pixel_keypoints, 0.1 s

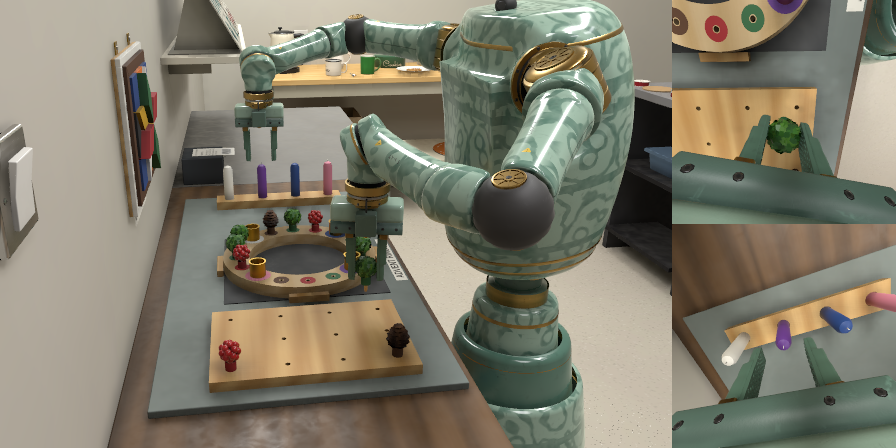R -178 -163 1578, 0 93 36, 100 -3 7, 48. L 48 76 1066, 0 93 36, 100 3 -8, 34. Base. Camera 557, 0 -93 -36

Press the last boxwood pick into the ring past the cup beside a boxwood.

R423321500 L517449538522552537510551535 B500500500
